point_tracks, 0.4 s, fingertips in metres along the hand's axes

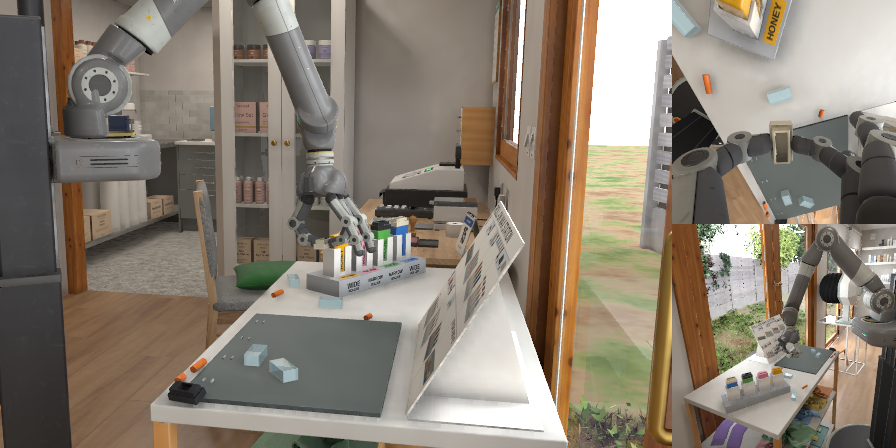R -23 48 1445, 6 100 6, 89 -3 -45, 21, tips 0 -26 157, 30 94 176, 0 18 160, -30 95 176. Base. Camera 438, 1 -99 -17
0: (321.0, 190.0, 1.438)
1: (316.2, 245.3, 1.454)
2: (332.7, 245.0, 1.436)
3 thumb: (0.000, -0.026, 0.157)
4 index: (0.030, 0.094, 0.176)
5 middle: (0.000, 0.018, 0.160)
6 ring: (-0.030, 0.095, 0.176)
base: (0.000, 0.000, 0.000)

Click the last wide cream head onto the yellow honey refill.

0: (330.6, 175.2, 1.547)
1: (329.7, 226.9, 1.557)
2: (337.9, 226.4, 1.539)
3 thumb: (0.000, -0.013, 0.151)
5 middle: (0.000, -0.004, 0.148)
6 ring: (-0.030, 0.094, 0.176)
